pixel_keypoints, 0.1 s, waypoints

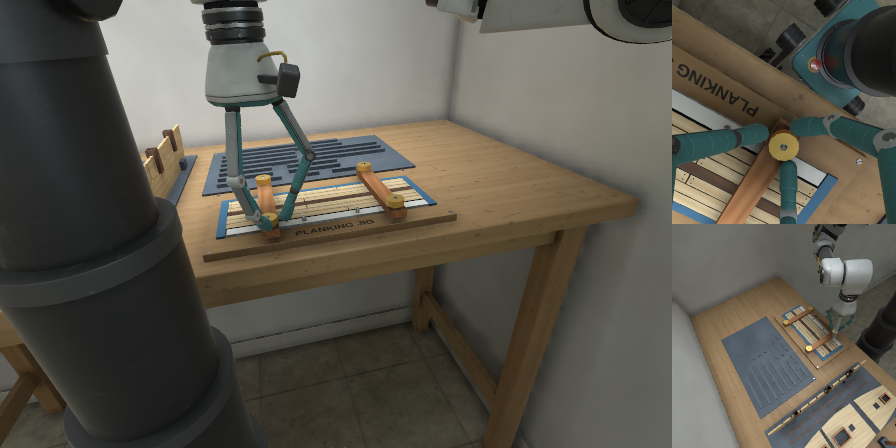R -91 -11 453, 5 87 49, -97 16 -19, 28, tips 0 -22 199, 19 2 198, -15 14 199. Base. Camera 1070, -6 -87 -49

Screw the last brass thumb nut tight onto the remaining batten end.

R415349502448476525412497477t500498500i502509501m495500501 B500500500
